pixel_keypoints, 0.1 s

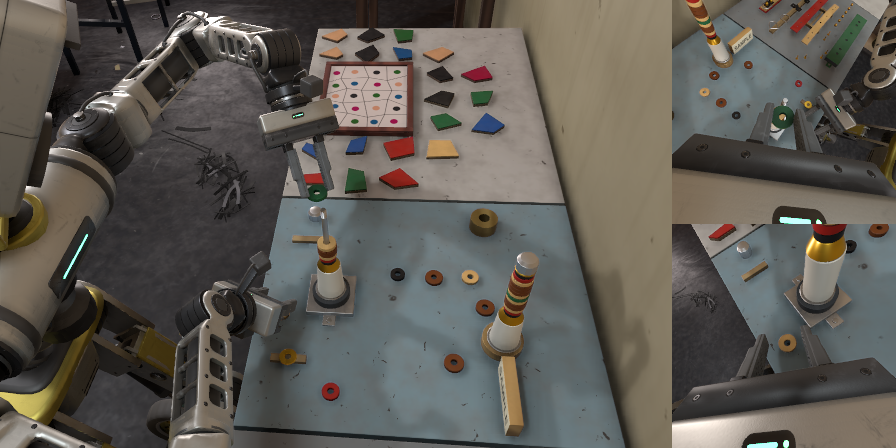R -101 128 972, 37 0 93, 88 31 -35, 46. L -30 -57 868, 28 96 7, -94 29 -20, 29. Base. Camera 848, -5 -67 -74

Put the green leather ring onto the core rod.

R403627503 L458330497474447500486442494 B500500500
